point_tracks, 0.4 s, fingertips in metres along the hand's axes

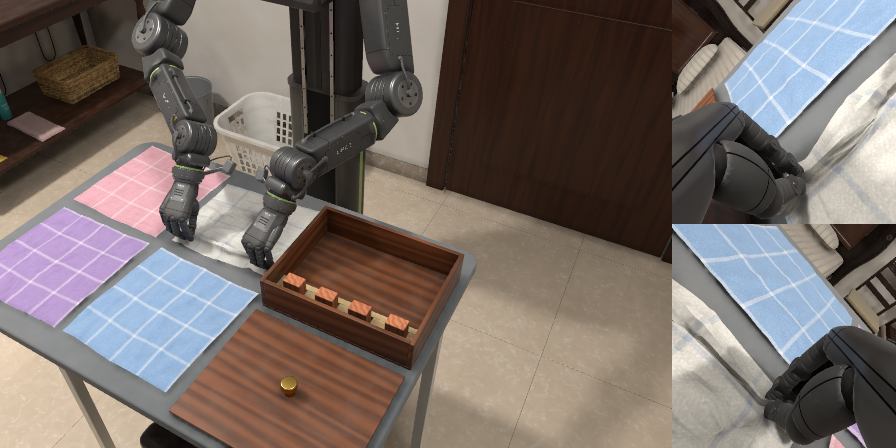R -305 24 1234, -1 77 64, -33 60 -73, 0, tips 13 32 102, 17 41 105, 4 37 104, -11 38 102, -23 40 92. L -152 73 1172, -2 77 64, 60 -50 62, 0, tips 15 -32 103, 18 -42 106, 3 -36 104, -11 -38 102, -23 -40 92. Base. Camera 848, 0 -75 -66
0: (178.7, 188.3, 1.157)
1: (190.6, 231.8, 1.241)
2: (185.7, 237.7, 1.227)
3 thumb: (0.013, 0.032, 0.102)
4 index: (0.017, 0.041, 0.105)
5 middle: (0.004, 0.037, 0.104)
6 ring: (-0.011, 0.038, 0.102)
7 little: (-0.023, 0.040, 0.092)
10: (254.1, 212.8, 1.095)
11: (261.5, 257.3, 1.178)
12: (254.6, 262.8, 1.165)
13 thumb: (0.015, -0.032, 0.103)
14 index: (0.018, -0.042, 0.106)
15 middle: (0.003, -0.036, 0.104)
16 ring: (-0.011, -0.038, 0.102)
17 little: (-0.023, -0.040, 0.092)
base: (0.000, 0.000, 0.000)

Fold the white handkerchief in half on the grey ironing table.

0: (184.2, 167.7, 1.153)
1: (193.9, 215.2, 1.231)
2: (188.9, 220.5, 1.216)
3 thumb: (0.017, 0.062, 0.085)
4 index: (0.016, 0.022, 0.095)
5 middle: (0.005, 0.027, 0.099)
10: (262.1, 190.0, 1.092)
11: (266.2, 238.6, 1.170)
12: (259.3, 243.4, 1.157)
13 thumb: (0.018, -0.063, 0.085)
14 index: (0.014, -0.019, 0.093)
15 middle: (0.005, -0.028, 0.099)
